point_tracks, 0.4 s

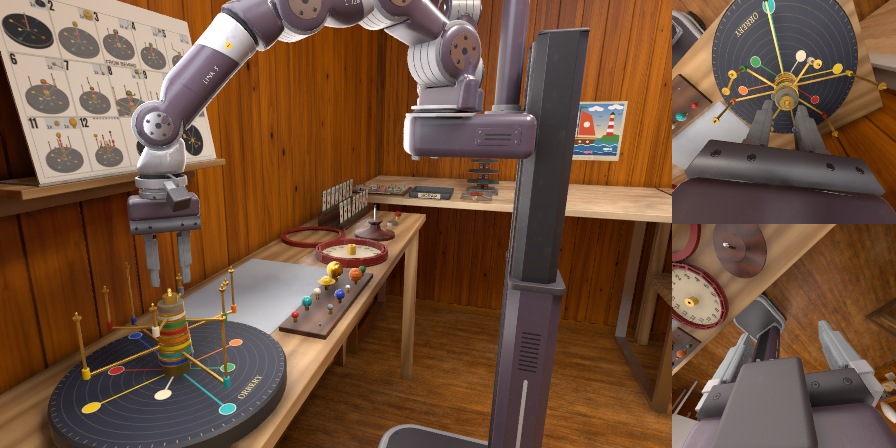R 308 -235 1456, 0 97 24, 75 -17 64, 94. L -253 78 647, -1 97 23, -91 9 -40, 33. Base. Camera 426, 0 -97 -24
0: (426.3, 118.8, 1.426)
1: (414.2, 155.7, 1.419)
2: (434.4, 153.7, 1.492)
10: (162.4, 196.7, 0.619)
11: (150.8, 276.5, 0.637)
12: (187.5, 271.7, 0.658)
base: (0.000, 0.000, 0.000)

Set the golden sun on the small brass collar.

0: (426.3, 118.8, 1.427)
1: (414.2, 155.7, 1.419)
2: (434.4, 153.7, 1.493)
10: (189.5, 176.9, 0.670)
11: (179.1, 252.2, 0.683)
12: (210.4, 246.4, 0.715)
